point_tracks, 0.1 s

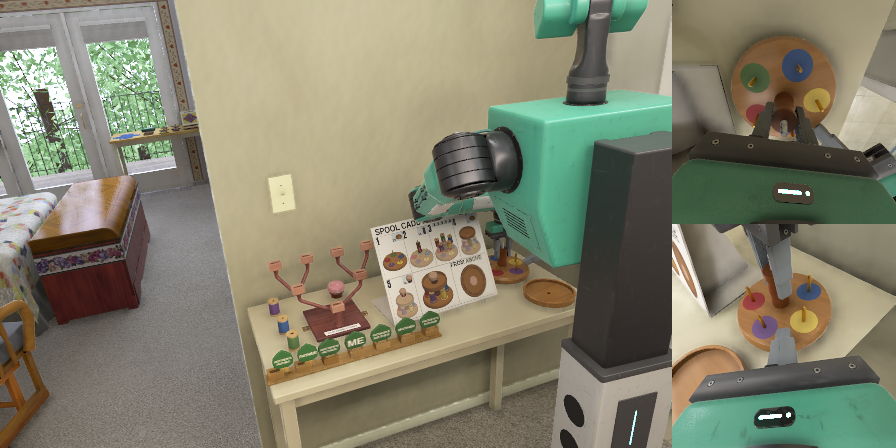R 659 127 1651, -74 48 47, 28 -40 87, 0. L 577 103 1667, 9 92 38, 98 -16 15, 31. Base. Camera 849, -9 -92 -38
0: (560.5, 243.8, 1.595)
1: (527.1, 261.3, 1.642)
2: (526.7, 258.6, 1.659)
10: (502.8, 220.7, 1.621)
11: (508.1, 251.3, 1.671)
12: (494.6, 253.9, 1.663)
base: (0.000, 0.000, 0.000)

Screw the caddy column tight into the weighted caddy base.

0: (559.6, 245.7, 1.598)
1: (526.5, 263.4, 1.645)
2: (526.1, 260.6, 1.662)
10: (502.9, 220.8, 1.621)
11: (507.7, 252.8, 1.661)
12: (495.1, 252.4, 1.673)
